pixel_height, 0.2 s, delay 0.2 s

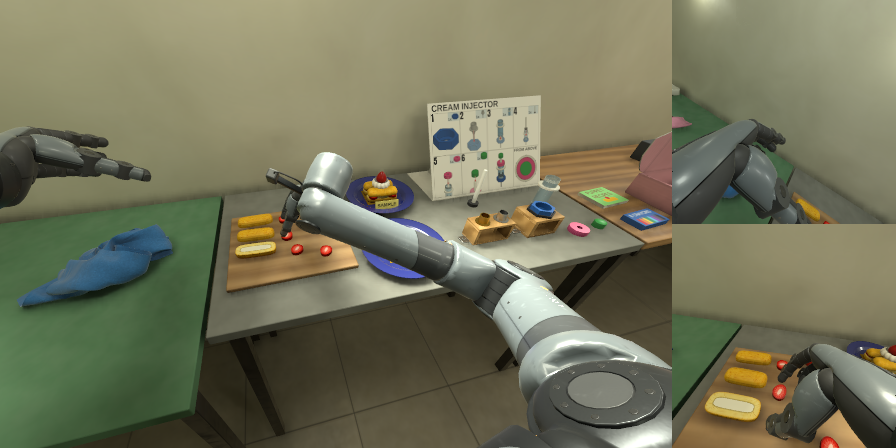R -117 404 501, -46 89 -7, -1 7 100, 29, tips 16 15 124, 26 77 125, 6 44 75, -13 40 67. L -309 171 351, 45 52 73, 83 5 -55, 96, tips 17 13 122, 29 -106 123, 6 -107 125, -18 -107 121. Base. Head -23 39. Camera 503, 0 63 78, 100 0 0

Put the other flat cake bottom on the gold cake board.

R265227088500501501501t500500500i500500500m500500500r500500500 L115160332500500500500 B500500500
